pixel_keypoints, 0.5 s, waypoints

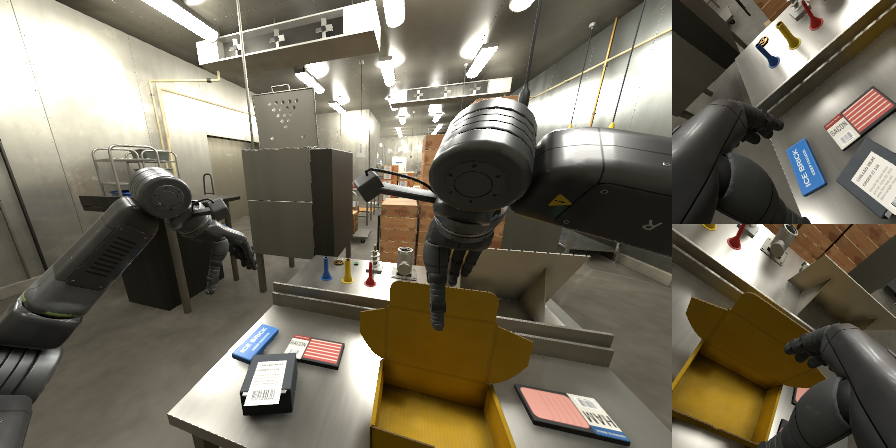R 150 107 335, 2 97 24, 37 -23 90, 96, tips 15 -12 123, 21 106 124, 4 106 125, -13 107 122, -28 104 102. L -227 114 497, 2 97 24, -37 23 -90, 96, tips 15 12 123, 21 -106 124, 4 -106 125, -13 -107 122, -28 -104 102. Base. Head 21 12. Camera 581, -2 -97 -25

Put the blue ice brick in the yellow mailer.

R605487490599641491596578493 L388497494373594495415560496 B549482539
